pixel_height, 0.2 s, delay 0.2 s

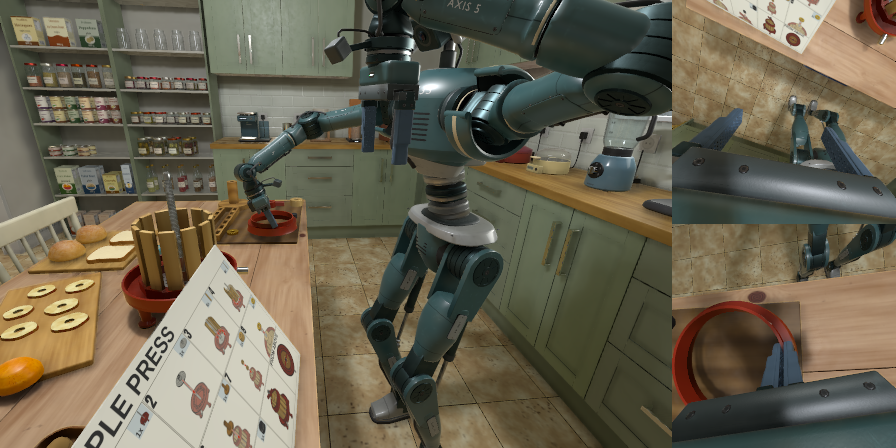R -218 420 1099, 40 91 9, 23 0 -97, 2. L 74 71 517, 0 100 0, -28 0 96, 110. Base. Camera 490, 1 35 93, 100 -2 0

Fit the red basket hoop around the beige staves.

R268216107502466500498 L381149420
